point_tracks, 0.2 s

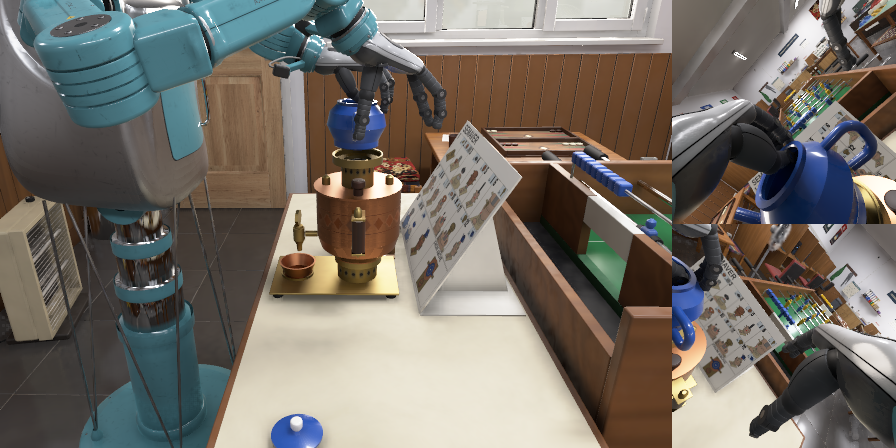R 90 -144 757, 9 90 42, 95 -21 24, 96, tips 15 -12 123, 24 103 125, 6 106 126. L 75 -207 928, 49 79 36, -87 43 24, 0, tips 15 -42 124, 24 -55 124, 5 -56 124. Base. Camera 529, -1 -92 -40
0: (392.6, 37.7, 0.707)
1: (359.1, 131.0, 0.744)
2: (432.4, 117.9, 0.771)
3: (0.015, -0.012, 0.123)
4: (0.024, 0.103, 0.125)
5: (0.006, 0.106, 0.126)
10: (344.9, 45.5, 0.885)
11: (372.3, 109.8, 0.931)
12: (382.2, 104.4, 0.926)
13: (0.015, -0.042, 0.124)
14: (0.024, -0.055, 0.124)
15: (0.005, -0.056, 0.124)
base: (0.000, 0.000, 0.000)

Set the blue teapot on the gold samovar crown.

0: (392.5, 37.7, 0.706)
1: (359.1, 131.0, 0.743)
2: (432.3, 117.9, 0.771)
3: (0.015, -0.013, 0.123)
4: (0.024, 0.105, 0.124)
10: (345.0, 50.4, 0.881)
11: (373.4, 113.2, 0.933)
12: (383.4, 107.6, 0.928)
13: (0.019, -0.067, 0.112)
14: (0.022, -0.045, 0.120)
15: (0.005, -0.046, 0.120)
